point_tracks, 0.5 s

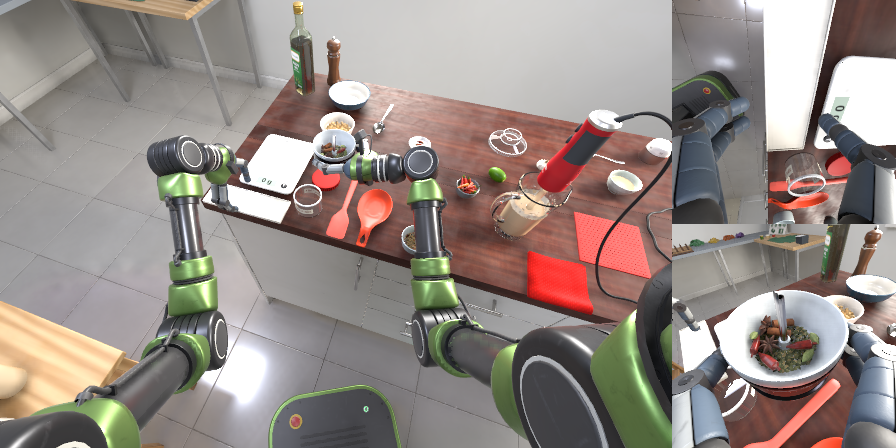R -1 -182 789, -56 -43 71, 80 -50 33, 99, tips 0 -57 145, 12 59 146, -12 58 147. L -256 -84 810, 10 46 88, 34 -85 40, 74, tips 0 47 145, 12 -45 147, -12 -45 147. Base. Head -9 56. Camera 696, 0 -56 -83
0: (364.1, 165.9, 0.704)
1: (315.6, 162.3, 0.769)
2: (352.6, 142.4, 0.808)
3: (0.000, -0.057, 0.145)
4: (0.012, 0.059, 0.146)
5: (-0.012, 0.058, 0.147)
10: (217.9, 162.5, 0.704)
11: (245.9, 177.1, 0.829)
12: (229.2, 206.1, 0.791)
13: (0.000, 0.047, 0.145)
14: (0.012, -0.045, 0.147)
15: (-0.012, -0.045, 0.147)
base: (0.000, 0.000, 0.000)
head: (-0.149, 0.979)

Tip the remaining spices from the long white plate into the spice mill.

0: (380.2, 178.3, 0.581)
1: (323.5, 171.3, 0.648)
2: (361.5, 150.2, 0.683)
3: (0.000, -0.029, 0.145)
4: (0.012, 0.035, 0.147)
5: (-0.012, 0.031, 0.147)
10: (200.1, 158.3, 0.669)
11: (243.3, 184.6, 0.773)
12: (217.9, 211.5, 0.728)
